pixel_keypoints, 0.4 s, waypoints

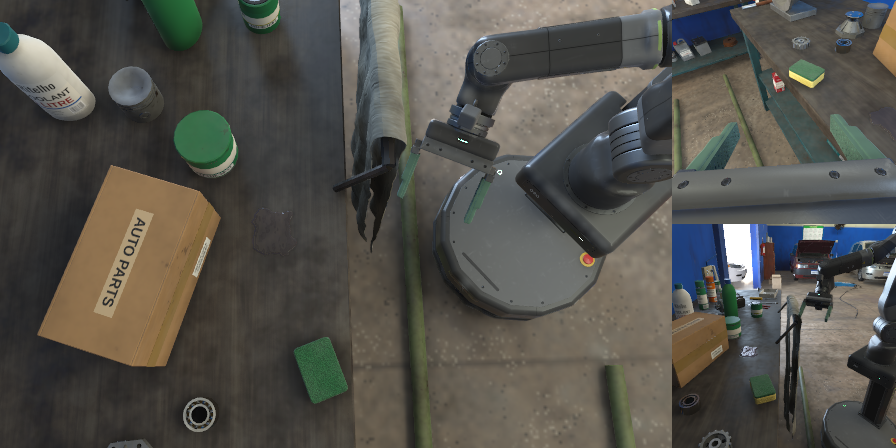R 160 -34 880, -33 90 27, -92 -37 10, 102. Camera 1027, -1 -25 -97

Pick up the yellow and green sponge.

R575424500598537518527522508
